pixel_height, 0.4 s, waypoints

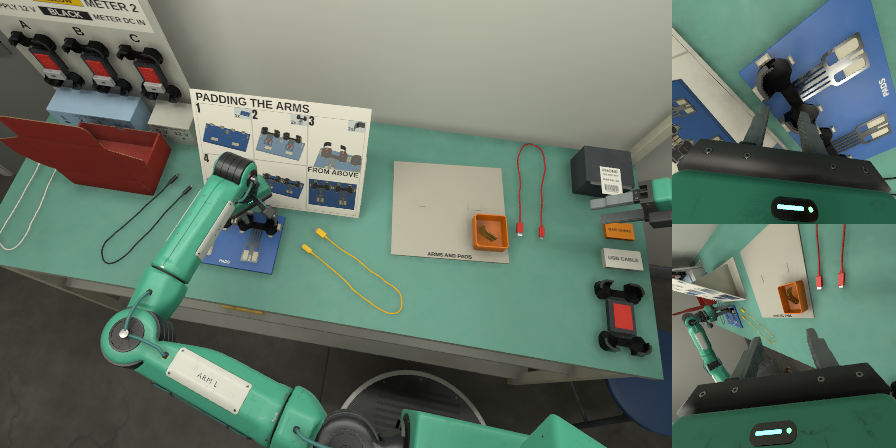R 543 770 353, -70 70 15, 69 71 -14, 59. L -224 956 437, -1 100 -1, -81 -1 -58, 39. Base. Camera 996, -1 92 39, 100 1 0

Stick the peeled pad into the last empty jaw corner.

R602211226500500500500 L253213030500500500500
